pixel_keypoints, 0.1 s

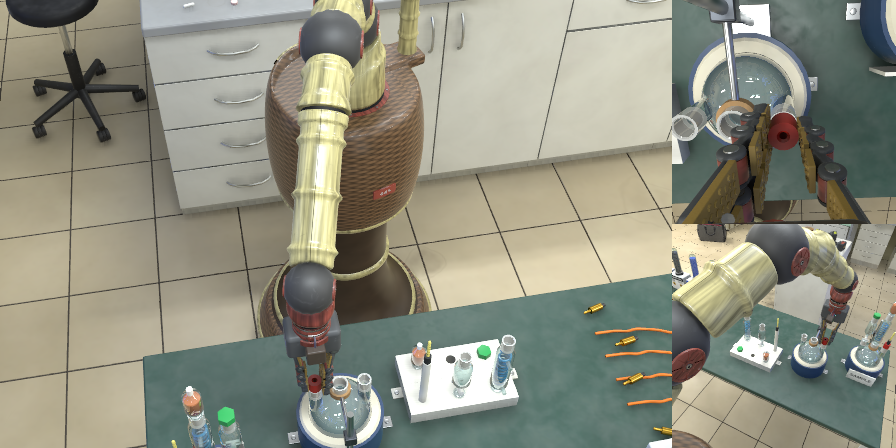R -39 282 1575, 1 66 75, -98 15 -12, 22. Camera 1568, -1 -66 -75

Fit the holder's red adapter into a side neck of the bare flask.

R476678501483731500472734502
